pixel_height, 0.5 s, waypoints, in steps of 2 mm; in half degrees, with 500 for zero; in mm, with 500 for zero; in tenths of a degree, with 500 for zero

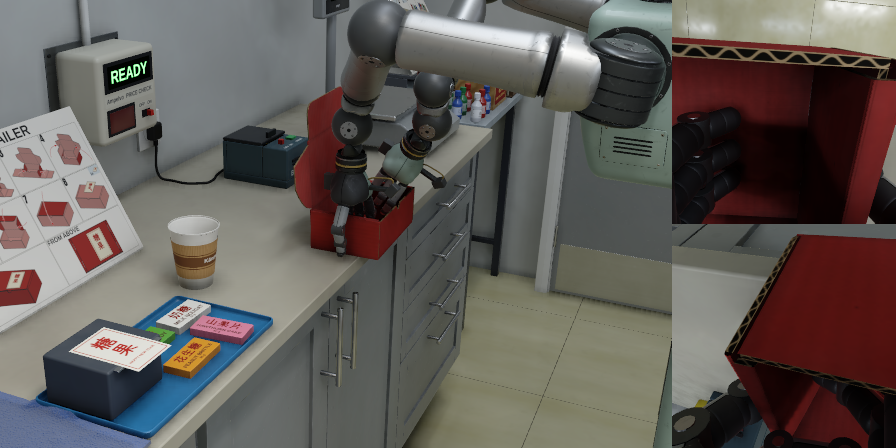R 112 641 1766, -36 81 46, -37 33 -87, 20, tips 0 -11 145, 23 34 149, 0 26 150, -23 -22 97. L 40 677 1591, 0 100 1, -39 1 -92, 58, tips 0 39 145, 23 -37 147, 0 -37 147, -23 -37 147. Base. Camera 1598, 1 37 93, 100 -2 0

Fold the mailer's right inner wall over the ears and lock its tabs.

R381191479501500500483t500514495i500489499m500492499r500500500 L348243457498499501501t500501500i500500501m500500501r500501501 B500500500
